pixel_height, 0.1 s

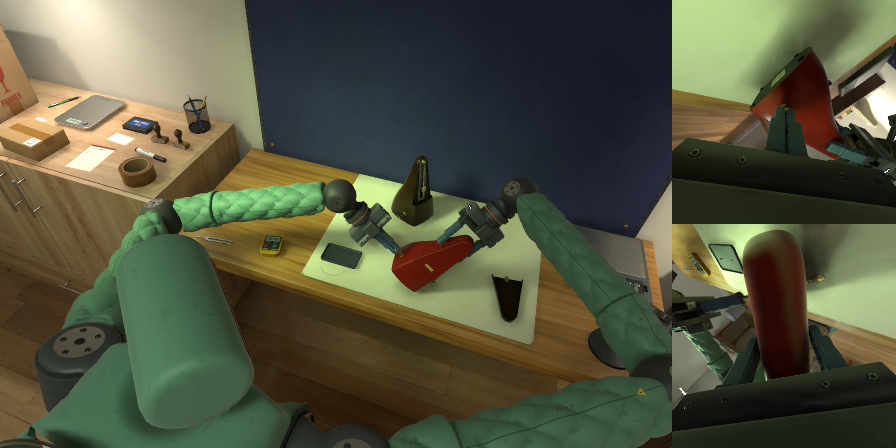R 295 843 801, -70 69 -19, 71 65 -26, 62. L 157 885 843, 71 65 -26, 70 -63 34, 1. Base. Camera 999, 0 69 73, 100 0 0

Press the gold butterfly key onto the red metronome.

R447251145499501498490 L396251102543539485499 B500500500
